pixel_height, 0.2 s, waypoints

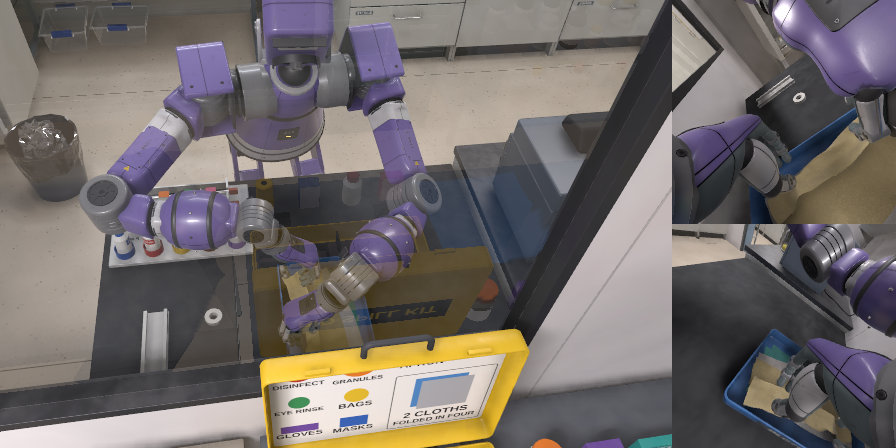R -40 1087 769, -13 99 -2, 98 13 16, 18, tips 15 30 124, 21 63 125, 4 63 125, -13 64 122. L -15 1103 636, 7 100 1, 99 -7 16, 18, tips 15 -30 124, 21 -63 125, 4 -64 125, -13 -63 122. Base. Camera 1169, 4 76 64, 100 -5 0

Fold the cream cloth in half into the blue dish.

R295273080501500497499t500500500m500500500r500500500 L304330058501500495499t500500500i500499500m500500500r500500500 B500500500
